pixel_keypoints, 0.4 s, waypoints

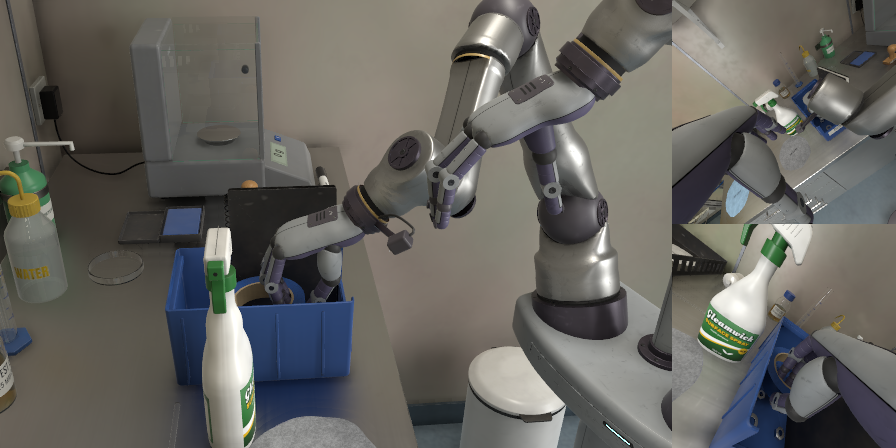R -56 107 942, -20 86 48, -98 -16 -11, 14, tips 17 32 136, 24 66 138, 6 59 138, -13 65 133. L 170 -22 755, -1 87 48, 100 -1 5, 106, tips 17 12 136, 28 -115 137, 5 -116 138, -18 -116 134. Camera 643, 1 -87 -48

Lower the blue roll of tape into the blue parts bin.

R475552522467664520453660522t500510497i499494498m500496498r500498499 L672306500
